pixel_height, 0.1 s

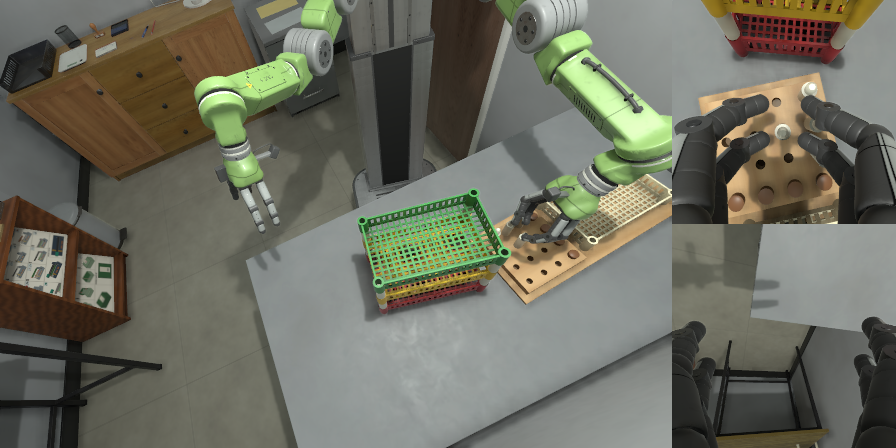R -306 575 397, -12 96 -27, 63 -13 -77, 126, tips 18 -74 147, 18 74 147, -18 74 147, -18 -74 147. L 318 685 336, -49 87 -11, -24 0 97, 26, tips 18 21 147, 18 -21 146, -18 -20 146, -18 21 146. Base. Camera 807, -16 86 49, 98 18 0

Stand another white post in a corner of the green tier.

R254207232i500500500m500500500 L527228121500500500501t500500500i500500500m500500501r500500500 B500500500
